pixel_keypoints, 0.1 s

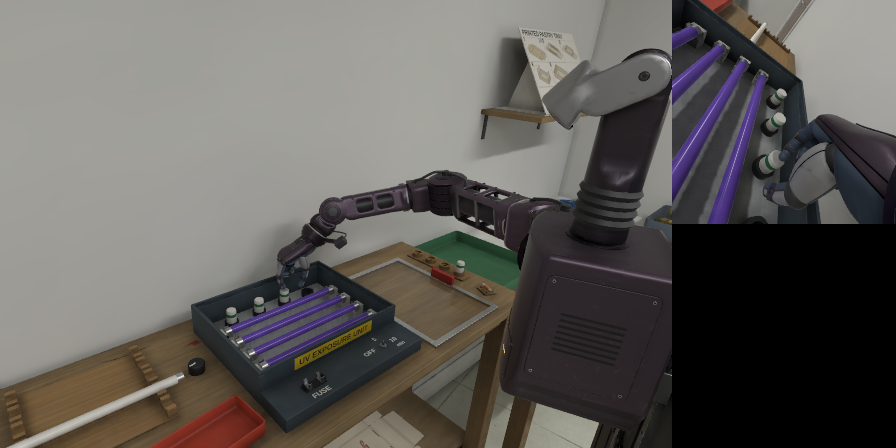R -106 143 1038, -8 93 37, -93 6 -36, 17, tips 12 18 104, 13 58 105, 5 36 62, -8 34 55, -18 33 50. Base. Camera 591, 4 -93 -38

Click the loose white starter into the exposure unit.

R456519499464586502446590499t500499500i500511502m500500500r500500500l500500500 B500500500
